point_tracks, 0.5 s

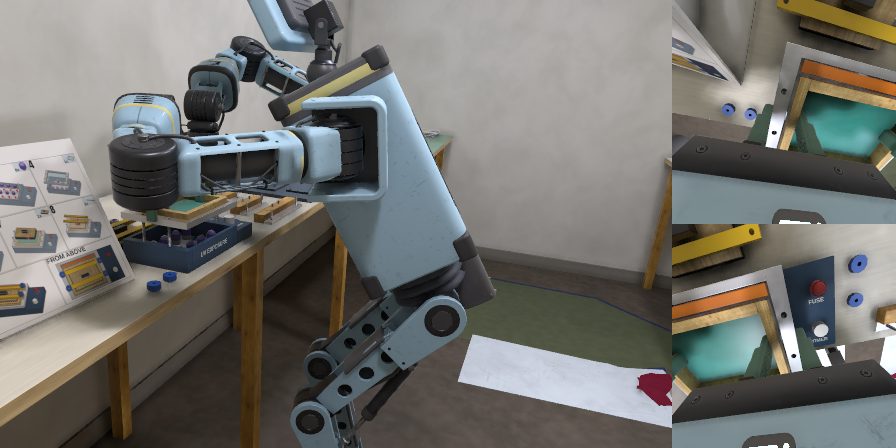R -312 -68 1297, -6 95 30, 32 -27 91, 33. L -369 -22 1135, -7 95 30, 32 -26 91, 32. Base. Camera 1250, 6 -95 -29
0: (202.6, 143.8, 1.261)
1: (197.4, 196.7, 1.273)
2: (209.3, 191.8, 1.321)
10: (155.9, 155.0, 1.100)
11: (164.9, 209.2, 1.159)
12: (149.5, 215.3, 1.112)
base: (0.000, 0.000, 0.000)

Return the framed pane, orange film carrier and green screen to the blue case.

0: (202.7, 158.7, 1.270)
1: (198.3, 210.6, 1.286)
2: (208.5, 205.9, 1.328)
10: (156.7, 171.8, 1.111)
11: (164.6, 225.0, 1.167)
12: (151.6, 230.8, 1.127)
